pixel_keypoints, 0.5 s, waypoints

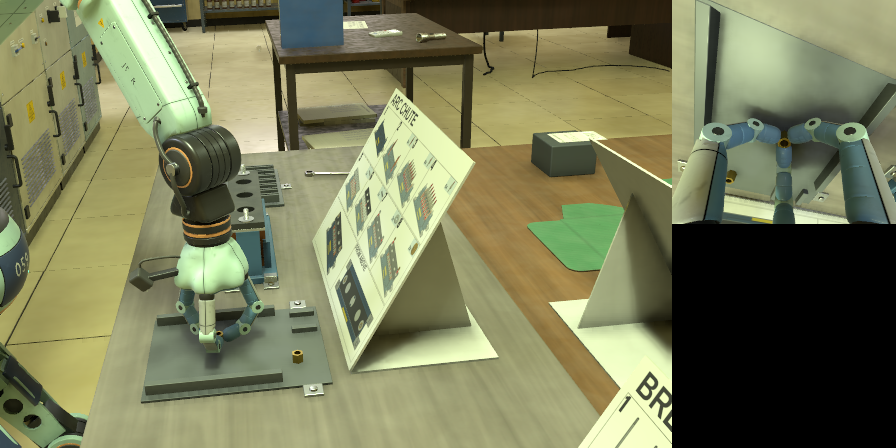R -154 156 1014, 3 93 37, 5 -37 93, 10, tips 0 -13 131, 12 7 131, -11 6 132. Base. Camera 530, -3 -93 -37

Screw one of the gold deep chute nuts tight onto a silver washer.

R368413469375551474378542466t500506496i491495493m509495494 B500500500
